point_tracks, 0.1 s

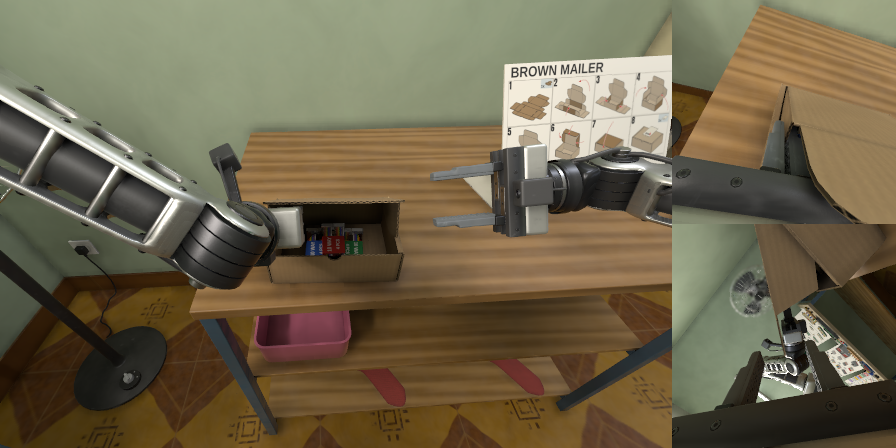R 142 -33 386, -99 10 9, 11 99 13, 50. L -99 -4 454, -2 -10 99, 100 -6 1, 2. Base. Head 0 42. Camera 410, 0 -74 -67
0: (535.8, 188.1, 0.375)
1: (439.5, 171.8, 0.381)
2: (442.9, 223.9, 0.390)
10: (251.4, 229.9, 0.335)
11: (279.2, 219.7, 0.454)
12: (265.0, 220.6, 0.454)
base: (0.000, 0.000, 0.000)
head: (-0.002, 0.734)

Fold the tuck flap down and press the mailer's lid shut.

0: (527.7, 196.8, 0.384)
1: (438.5, 171.5, 0.380)
2: (437.3, 224.3, 0.387)
10: (251.5, 230.1, 0.335)
11: (278.6, 219.8, 0.455)
12: (265.9, 220.7, 0.455)
